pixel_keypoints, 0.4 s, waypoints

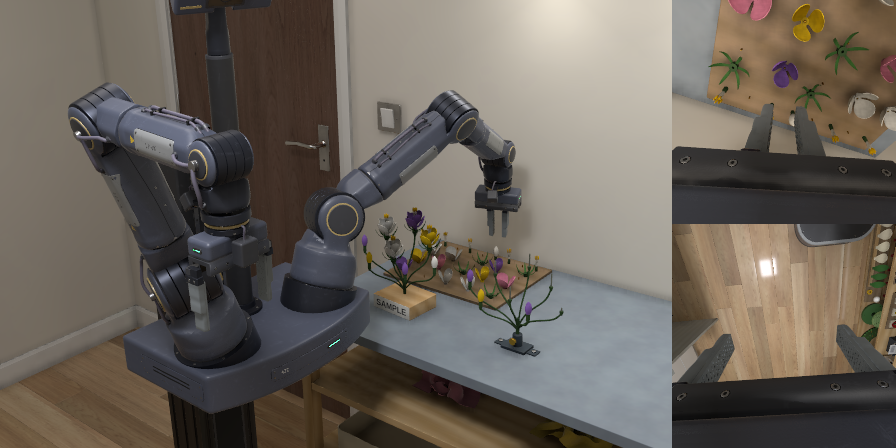R -147 119 1255, 4 93 36, 67 -30 68, 110. L 423 18 2263, 9 88 47, -91 -11 39, 23. Base. Camera 973, -4 -93 -36

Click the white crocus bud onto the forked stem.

R391506501364645500431598500 L658459537651517536666519536 B500500500
